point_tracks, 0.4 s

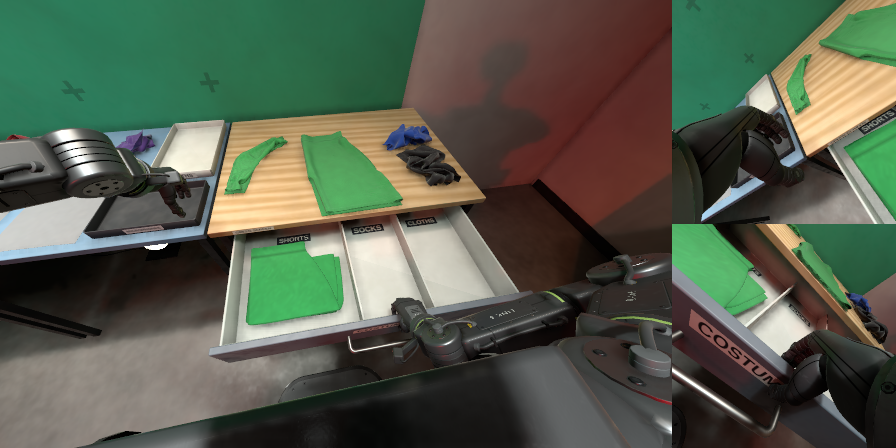R 165 252 592, -1 60 80, -17 -79 59, 24, tips 13 21 104, 18 56 106, 2 59 105, -10 58 102, -23 60 92. L -335 -46 490, 0 61 79, 26 76 -59, 45, tips 12 -11 105, 18 -68 105, 3 -68 105, -11 -69 102, -23 -71 92. Base. Head -10 52. Camera 725, 0 -61 -79
0: (409.8, 304.0, 0.497)
1: (400.4, 327.2, 0.579)
2: (394.7, 310.0, 0.605)
3: (0.013, 0.021, 0.104)
4: (0.018, 0.056, 0.106)
5: (0.002, 0.059, 0.105)
6: (-0.010, 0.058, 0.102)
7: (-0.023, 0.060, 0.092)
10: (145.7, 155.2, 0.395)
11: (179.8, 212.9, 0.471)
12: (184.1, 191.9, 0.509)
13: (0.012, -0.011, 0.105)
14: (0.018, -0.068, 0.105)
15: (0.003, -0.068, 0.105)
16: (-0.011, -0.069, 0.102)
17: (-0.023, -0.071, 0.092)
base: (0.000, 0.000, 0.000)
head: (-0.174, 0.906)

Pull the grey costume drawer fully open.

0: (411.7, 310.1, 0.492)
1: (401.2, 330.0, 0.578)
2: (397.4, 318.5, 0.595)
4: (0.018, 0.058, 0.106)
5: (0.003, 0.048, 0.101)
10: (145.8, 155.2, 0.395)
11: (179.9, 212.9, 0.471)
12: (184.1, 191.9, 0.509)
13: (0.013, -0.011, 0.105)
15: (0.003, -0.069, 0.105)
head: (-0.173, 0.906)
